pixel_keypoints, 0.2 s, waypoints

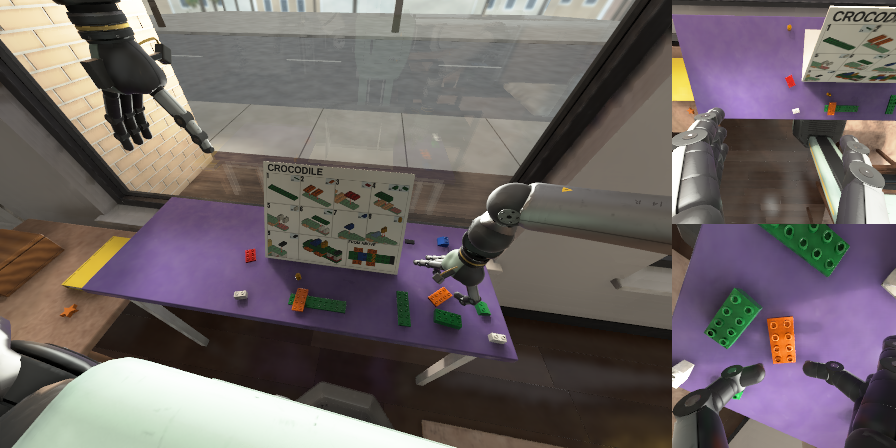R 308 178 618, 0 68 73, -49 -63 60, 38, tips 0 -29 129, 23 103 129, 0 27 131, -23 99 133. L -310 -155 417, 0 68 73, 98 16 -15, 126, tips 0 76 145, 23 -74 147, 0 -74 147, -23 -74 147. Base. Camera 610, 0 -68 -73

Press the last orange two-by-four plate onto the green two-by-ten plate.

R625565525617613518599585525t500500500i500501500m500500500r500504496 L289258500 B500500500
